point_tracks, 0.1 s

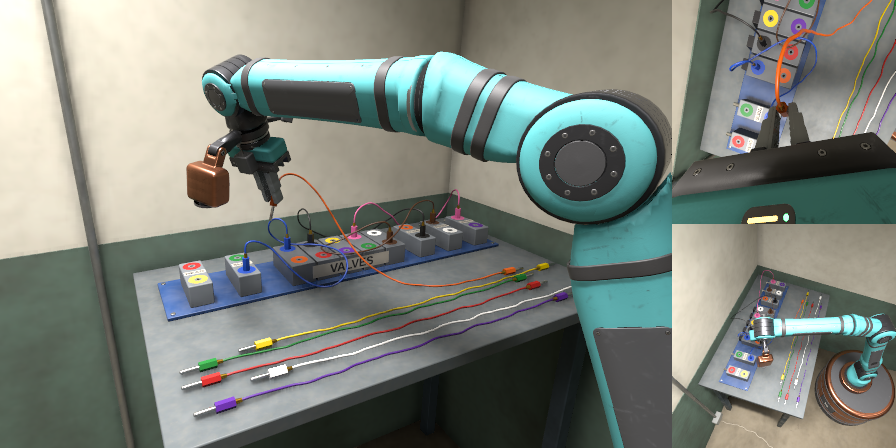R -125 -57 879, 20 78 59, 84 17 -52, 14. Base. Camera 452, 0 -95 -32
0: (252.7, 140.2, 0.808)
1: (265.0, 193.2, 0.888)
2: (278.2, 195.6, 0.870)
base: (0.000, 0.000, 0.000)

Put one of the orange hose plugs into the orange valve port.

0: (261.3, 146.2, 0.819)
1: (279.3, 190.9, 0.910)
2: (287.5, 192.0, 0.901)
